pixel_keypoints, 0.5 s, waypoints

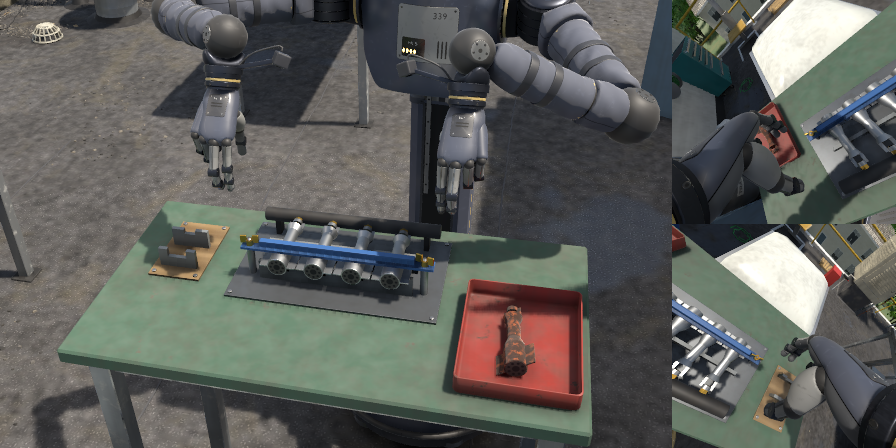R -180 -102 1385, 8 71 70, -23 70 -68, 78, tips 15 0 124, 24 94 125, 6 93 125, -10 40 66, -21 39 59. L 189 -61 1305, 7 71 70, 23 -70 68, 78, tips 15 -1 125, 23 -93 126, 6 -93 126, -10 -40 66, -21 -39 60. Base. Camera 908, -3 -82 -58

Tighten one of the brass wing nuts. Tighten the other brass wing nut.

done
